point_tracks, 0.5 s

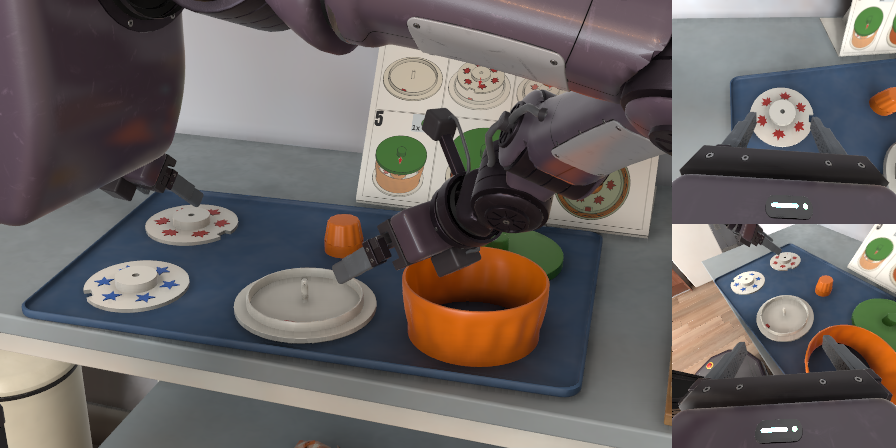R 56 31 1053, -48 31 82, 79 -26 56, 110. L -226 -45 1377, 41 35 85, 85 20 -49, 78. Base. Camera 599, -2 -91 -41
0: (455.7, 216.5, 0.955)
1: (339.6, 271.5, 1.017)
2: (434.8, 236.1, 1.089)
10: (115.2, 153.9, 1.276)
11: (195.8, 196.6, 1.353)
12: (140.4, 182.9, 1.401)
base: (0.000, 0.000, 0.000)

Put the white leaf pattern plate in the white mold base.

0: (455.8, 216.8, 0.955)
1: (339.8, 271.7, 1.017)
2: (435.0, 236.4, 1.090)
10: (139.1, 176.9, 1.325)
11: (214.9, 216.7, 1.404)
12: (160.3, 202.5, 1.451)
